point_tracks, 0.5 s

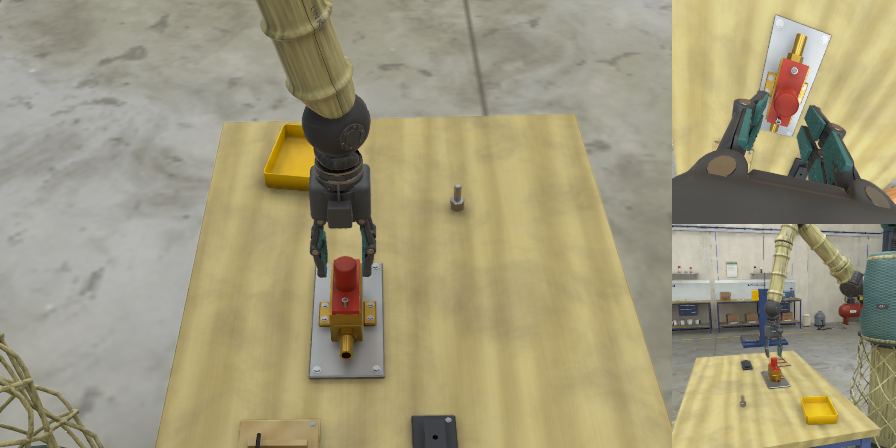R 12 47 1308, 5 76 64, 100 -2 -5, 50. Base. Camera 1026, -5 -76 -65
0: (339.3, 189.7, 1.231)
1: (318.8, 256.1, 1.310)
2: (367.9, 255.2, 1.306)
base: (0.000, 0.000, 0.000)

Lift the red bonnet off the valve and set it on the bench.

0: (341.4, 201.1, 1.260)
1: (320.9, 265.3, 1.339)
2: (369.0, 264.6, 1.335)
